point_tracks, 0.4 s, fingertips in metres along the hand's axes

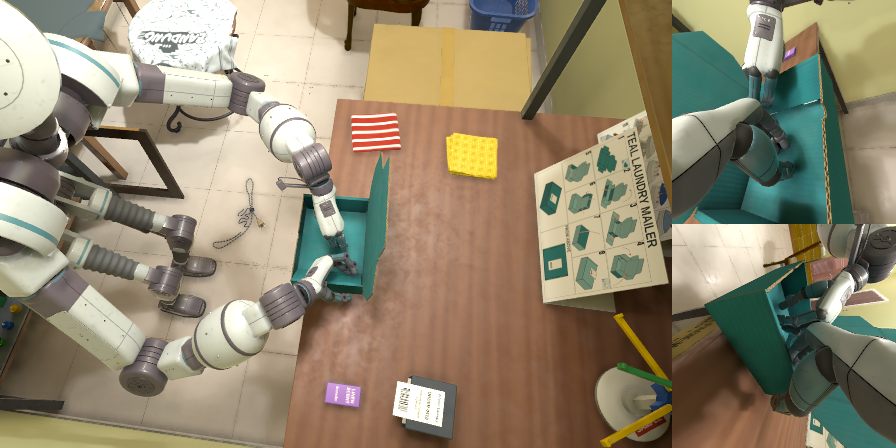R 31 164 1100, 71 36 61, 10 -90 42, 51, tips 21 22 153, 30 94 155, 6 93 155. L -10 33 1194, 13 40 91, -38 -83 41, 24, tips 21 -36 153, 30 -80 155, 6 -80 154. Base. Camera 1881, -3 -42 -91
0: (314.1, 270.3, 1.026)
1: (345.3, 295.3, 1.085)
2: (347.5, 270.4, 1.114)
3 thumb: (0.021, 0.022, 0.153)
4 index: (0.030, 0.094, 0.155)
5 middle: (0.006, 0.093, 0.155)
10: (325.6, 217.5, 1.085)
11: (328.8, 227.8, 1.203)
12: (334.3, 240.2, 1.185)
13 thumb: (0.021, -0.036, 0.153)
14 index: (0.030, -0.080, 0.155)
15 middle: (0.006, -0.080, 0.154)
base: (0.000, 0.000, 0.000)

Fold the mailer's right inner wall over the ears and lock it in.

0: (325.8, 268.7, 1.030)
1: (346.7, 296.6, 1.101)
2: (348.5, 276.6, 1.132)
3 thumb: (0.021, 0.030, 0.153)
4 index: (0.030, 0.093, 0.155)
5 middle: (0.006, 0.084, 0.155)
10: (326.4, 220.4, 1.098)
11: (328.4, 228.3, 1.219)
12: (335.4, 243.8, 1.197)
13 thumb: (0.022, -0.031, 0.154)
14 index: (0.030, -0.094, 0.157)
15 middle: (0.006, -0.081, 0.155)
